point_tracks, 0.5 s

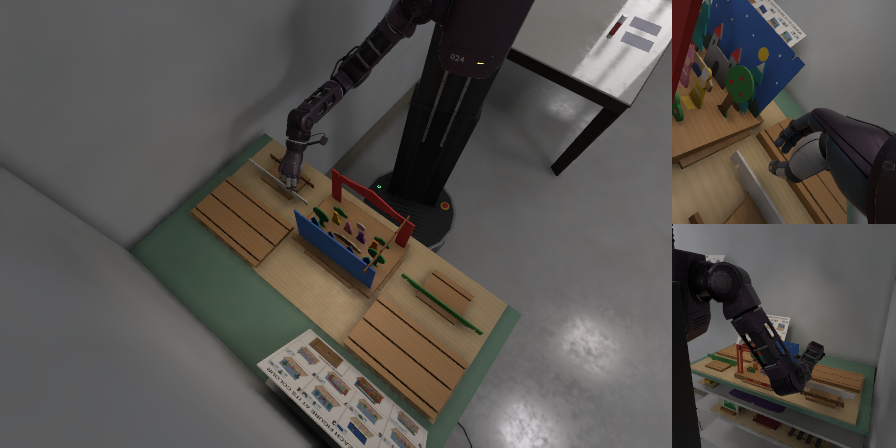R -131 -127 1143, -5 58 81, -30 77 -57, 17, tips 12 24 104, 20 54 105, 6 54 106, -9 34 55, -18 33 50. Base. Camera 1953, 0 -43 -90
0: (292.6, 156.2, 1.046)
1: (296.5, 179.6, 1.154)
2: (292.3, 187.7, 1.133)
3: (0.012, 0.024, 0.104)
4: (0.020, 0.054, 0.105)
5: (0.006, 0.054, 0.106)
6: (-0.009, 0.034, 0.055)
7: (-0.018, 0.033, 0.050)
base: (0.000, 0.000, 0.000)

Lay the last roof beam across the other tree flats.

0: (287.1, 140.1, 1.133)
1: (293.1, 160.6, 1.245)
2: (285.8, 167.0, 1.230)
4: (0.020, 0.055, 0.105)
7: (-0.018, 0.033, 0.049)
